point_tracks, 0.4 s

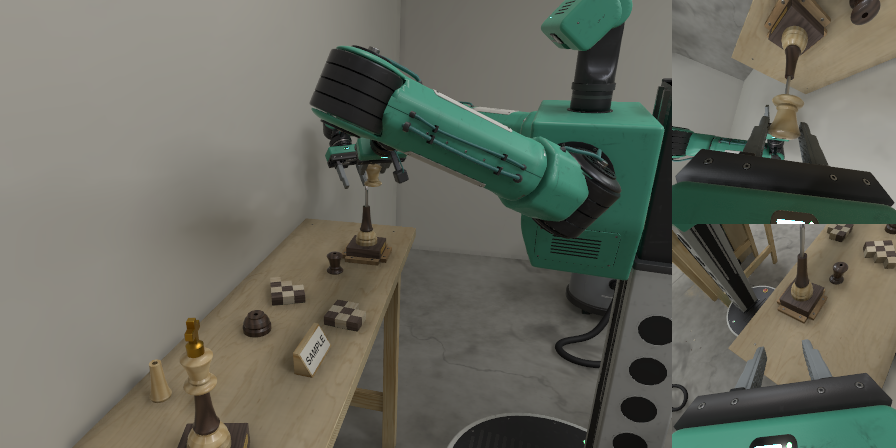R 58 -123 1456, 30 88 -36, -92 17 -37, 50. L 89 -134 1189, -14 34 93, -98 9 -18, 40. Camera 553, -2 -93 -36
0: (341.9, 148.2, 1.499)
1: (364.9, 180.0, 1.469)
2: (343.7, 183.2, 1.444)
10: (382.9, 143.6, 1.077)
11: (359.5, 168.5, 1.184)
12: (383.5, 166.8, 1.195)

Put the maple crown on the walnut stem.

0: (341.8, 148.4, 1.501)
1: (364.7, 180.2, 1.471)
2: (343.6, 183.4, 1.445)
10: (376.4, 141.9, 1.124)
11: (356.5, 166.1, 1.231)
12: (375.9, 164.6, 1.240)
